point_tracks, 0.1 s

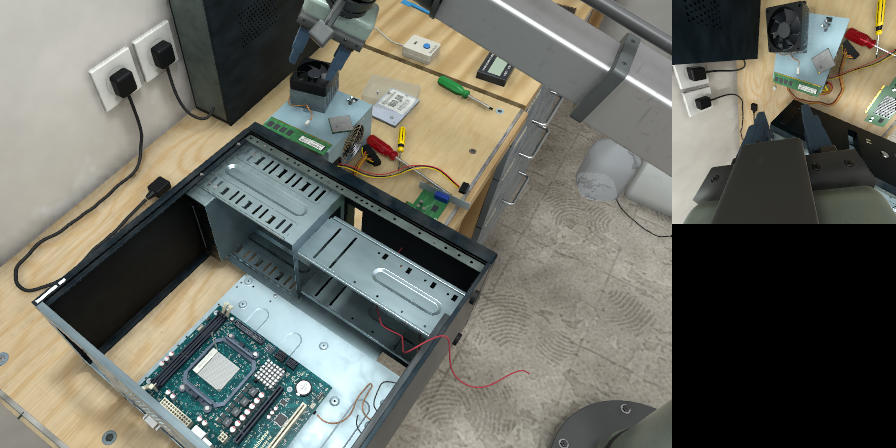R -32 -245 815, -36 39 84, 90 37 22, 49. Camera 759, 1 -61 -79
0: (344.0, 0.3, 0.714)
1: (292.5, 49.5, 0.808)
2: (334.5, 69.4, 0.823)

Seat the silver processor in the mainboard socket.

0: (355.7, -2.9, 0.756)
1: (312.2, 55.5, 0.849)
2: (354.4, 62.6, 0.866)
